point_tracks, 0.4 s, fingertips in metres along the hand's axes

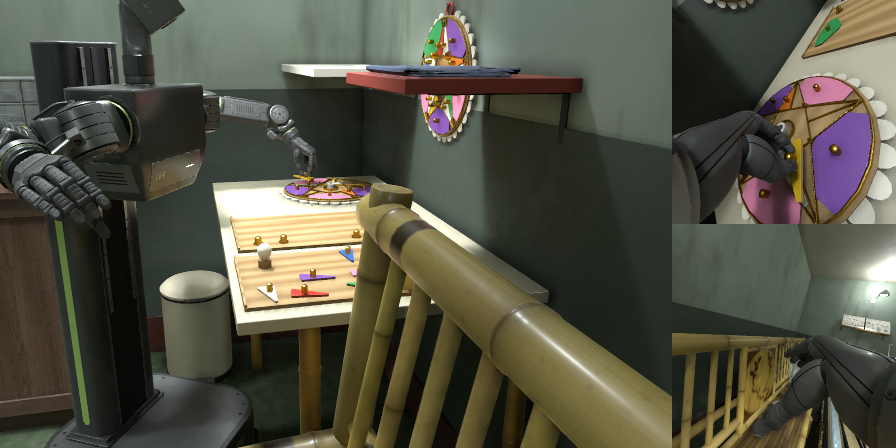R -263 -6 634, 69 72 1, 32 -30 -90, 81, tips 13 -10 103, 18 89 104, 3 90 105, -11 90 102, -24 88 86. L -101 -167 1855, 0 96 28, -97 -7 22, 5, tips 13 -30 104, 20 -48 105, 6 -47 106, -9 -34 52, -18 -33 47. Base. Camera 437, 1 -96 -29
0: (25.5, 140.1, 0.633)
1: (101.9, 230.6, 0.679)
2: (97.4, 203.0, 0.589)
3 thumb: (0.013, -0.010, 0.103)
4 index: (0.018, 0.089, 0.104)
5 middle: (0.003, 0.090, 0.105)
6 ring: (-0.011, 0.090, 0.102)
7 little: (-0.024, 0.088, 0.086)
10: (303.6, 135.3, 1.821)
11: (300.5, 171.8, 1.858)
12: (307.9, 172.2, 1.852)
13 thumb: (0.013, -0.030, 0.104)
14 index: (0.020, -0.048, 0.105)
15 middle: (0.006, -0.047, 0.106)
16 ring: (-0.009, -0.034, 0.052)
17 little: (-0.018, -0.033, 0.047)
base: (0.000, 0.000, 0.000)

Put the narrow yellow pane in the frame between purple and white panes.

0: (25.6, 140.0, 0.633)
1: (101.9, 230.5, 0.679)
2: (97.5, 203.0, 0.589)
10: (303.4, 138.6, 1.827)
11: (301.0, 174.9, 1.864)
12: (306.8, 175.2, 1.859)
13 thumb: (0.014, -0.035, 0.103)
14 index: (0.019, -0.045, 0.104)
15 middle: (0.005, -0.044, 0.104)
16 ring: (-0.008, -0.034, 0.053)
17 little: (-0.017, -0.033, 0.047)
